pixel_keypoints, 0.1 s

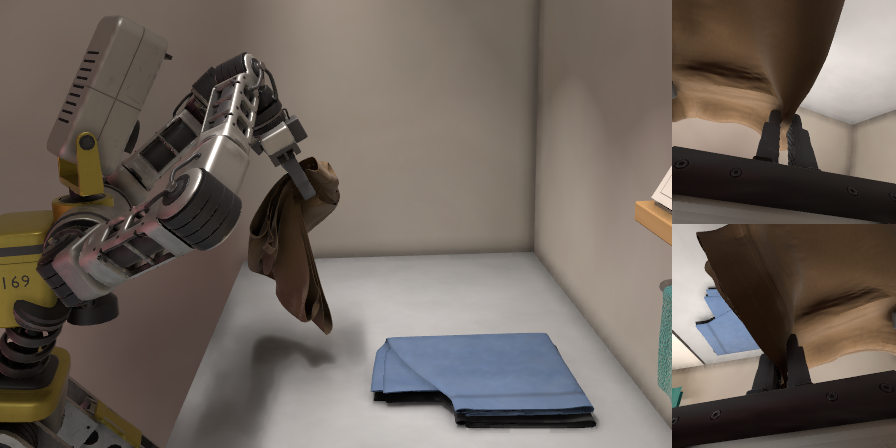R -48 -56 1336, 47 80 37, -19 -31 93, 8. L -66 -89 1470, 70 70 14, -6 -14 99, 10. Base. Camera 1350, -4 -97 -24

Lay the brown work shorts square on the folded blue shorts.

R422356482461453486458447483 L402355484451427485451429488 B500500500
